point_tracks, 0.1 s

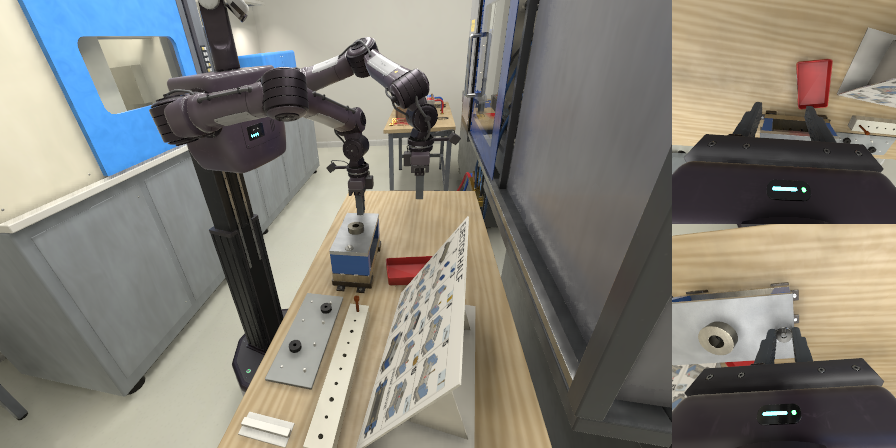R 83 -49 1042, 11 87 48, 24 -49 84, 22. L 244 -100 917, 11 87 48, -24 50 -84, 62. Base. Camera 624, -10 -87 -49
0: (357.3, 173.9, 0.984)
1: (358.8, 211.1, 1.024)
2: (361.0, 205.3, 1.059)
10: (419.6, 148.4, 0.859)
11: (418.4, 194.7, 0.883)
12: (418.8, 183.4, 0.951)
base: (0.000, 0.000, 0.000)

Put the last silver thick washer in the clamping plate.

0: (357.4, 175.0, 0.986)
1: (359.5, 210.5, 1.035)
2: (360.5, 207.7, 1.052)
10: (419.7, 148.4, 0.859)
11: (418.5, 194.8, 0.883)
12: (418.9, 183.4, 0.951)
